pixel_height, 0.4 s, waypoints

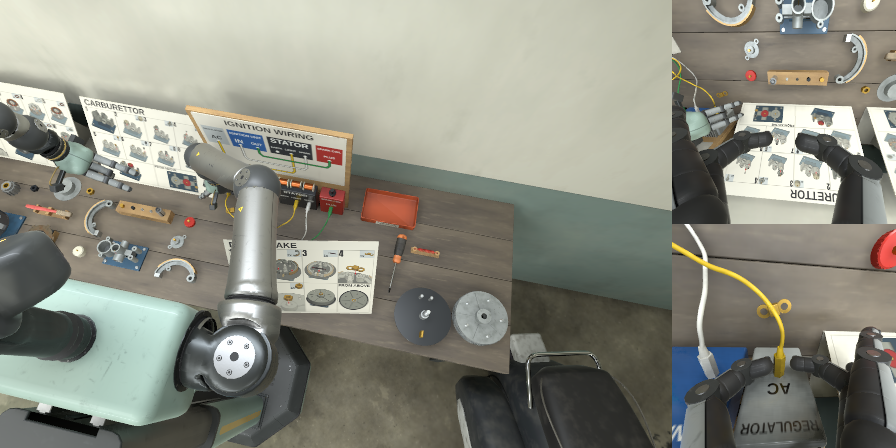R -370 1141 584, -5 99 15, -100 -6 6, 17, tips 0 -21 129, 23 89 140, 0 14 131, -23 82 144. L -649 904 519, 11 99 12, -96 7 28, 23, tips 0 21 129, 23 -103 129, 0 -19 131, -23 -103 129. Base. Camera 1208, 0 93 38, 100 0 0

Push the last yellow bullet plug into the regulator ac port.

R226191075500501500506t500498500i500510493m500505500r500520486 L101174304499500500501t500500501i500500500m500500500r500500500 B500500500
